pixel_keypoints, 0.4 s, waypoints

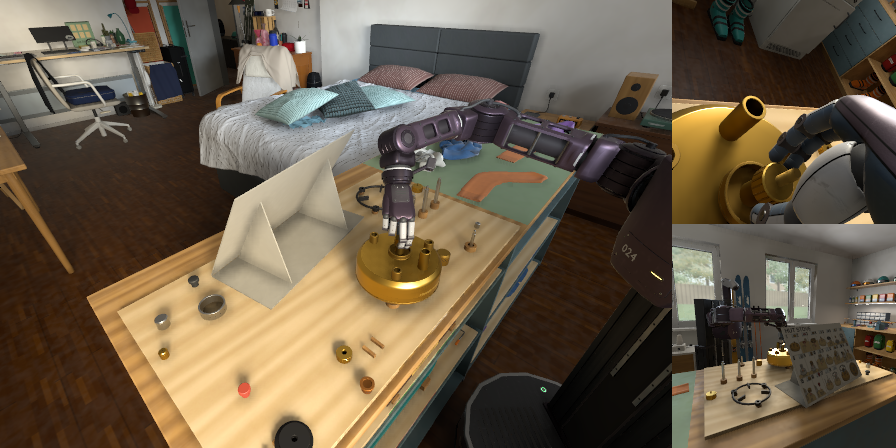R 141 29 709, 1 82 57, 0 57 -82, 31, tips 12 17 105, 20 61 106, 5 61 105, -8 34 55, -18 33 50. Base. Camera 573, -1 -82 -58

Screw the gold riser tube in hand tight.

R570446500562509497566528504t500505500i500495500m500497500l500500500 B500500500
